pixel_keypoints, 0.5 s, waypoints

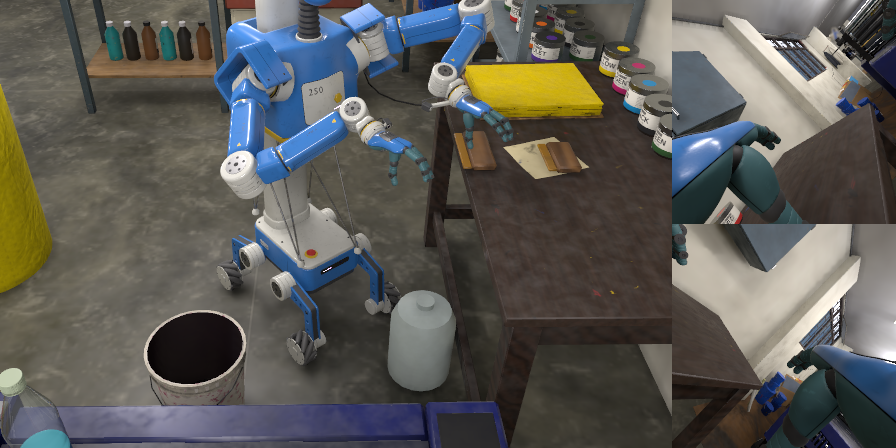R 185 -107 1664, 36 92 16, 52 -5 -85, 96, tips 15 -21 118, 21 114 119, 4 115 120. L 403 -215 1802, 36 92 16, -51 5 86, 96, tips 16 21 118, 21 -115 119, 4 -115 120. Base. Camera 1925, 0 -78 -62

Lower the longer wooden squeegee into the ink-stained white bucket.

R556364500559436500588429500t500499500i500500500m500500500 L635312500634382500665371500t500500500i500500500m500500500 B526523528
